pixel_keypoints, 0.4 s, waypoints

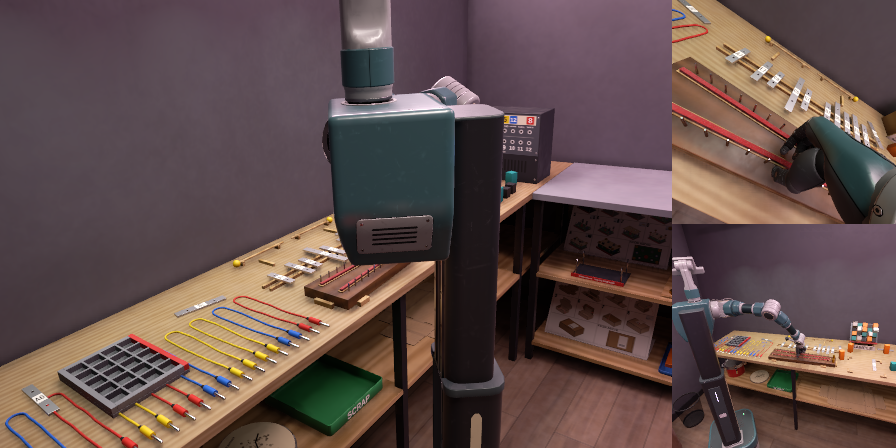R 147 91 1554, 3 98 19, -78 -9 62, 10, tips 15 30 125, 15 67 126, 7 43 74, -10 40 66, -22 39 60. Base. Camera 670, -6 -94 -34

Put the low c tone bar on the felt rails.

R549471494552533495546531492t500500500i500497500m500500500r500500499l500500500 B500500500
